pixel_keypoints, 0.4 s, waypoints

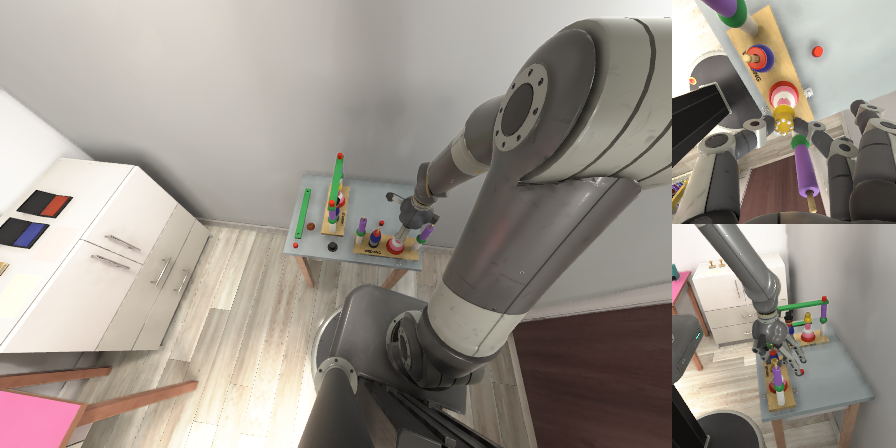R 244 23 796, 0 48 88, 58 -72 39, 19, tips 0 -23 175, 30 95 176, 0 20 177, -30 94 176. Camera 871, 0 -48 -88

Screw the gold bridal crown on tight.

R578481498565510503569504494t500528487i500500500m500458476r500500500
